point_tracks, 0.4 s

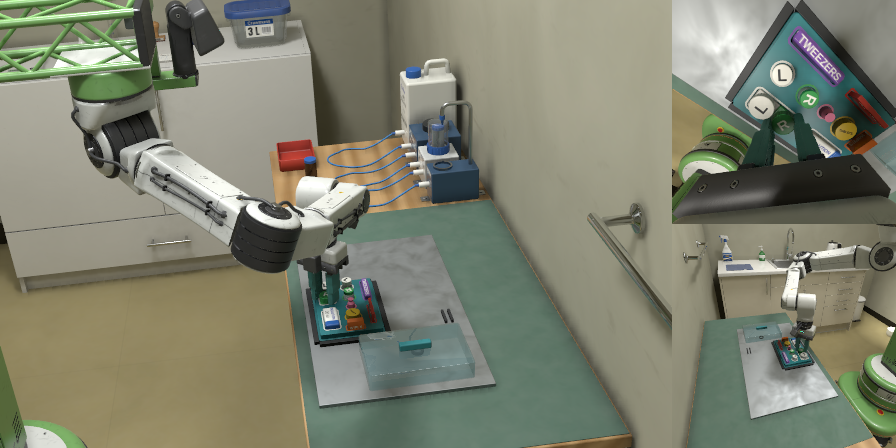R -22 144 1878, 7 88 47, 84 21 -50, 29. Base. Camera 1861, -7 -88 -47
0: (320.0, 242.5, 1.821)
1: (314.3, 290.4, 1.890)
2: (334.5, 296.5, 1.866)
base: (0.000, 0.000, 0.000)

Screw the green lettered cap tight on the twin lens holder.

0: (320.1, 242.6, 1.821)
1: (311.5, 289.6, 1.895)
2: (337.5, 297.6, 1.862)
